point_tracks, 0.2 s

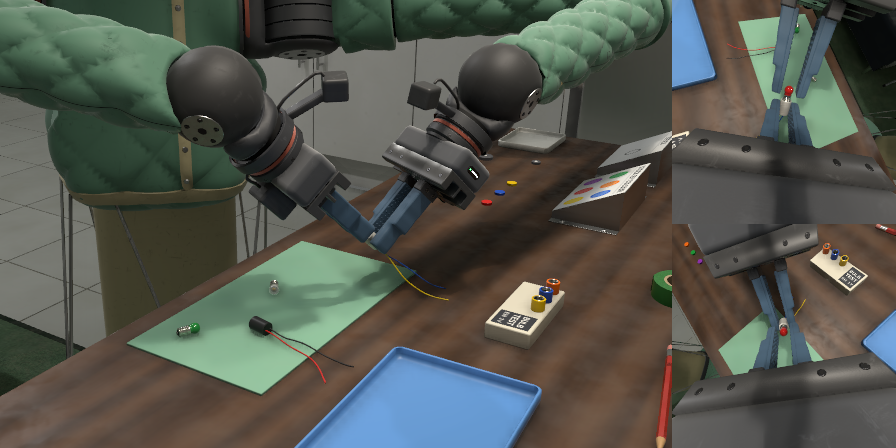R 19 0 841, 61 54 59, 47 35 -81, 18. L 44 13 863, -63 78 -6, -49 -33 81, 13. Camera 400, 1 -93 -37
0: (277.4, 154.5, 0.771)
1: (344.5, 216.4, 0.857)
2: (362.2, 229.3, 0.826)
10: (447.6, 147.5, 0.870)
11: (369.0, 230.0, 0.876)
12: (385.6, 240.6, 0.849)

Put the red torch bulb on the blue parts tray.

0: (278.1, 153.4, 0.771)
1: (348.8, 214.4, 0.854)
2: (358.2, 230.0, 0.829)
10: (447.7, 147.2, 0.870)
11: (372.3, 231.7, 0.871)
12: (382.5, 238.2, 0.855)
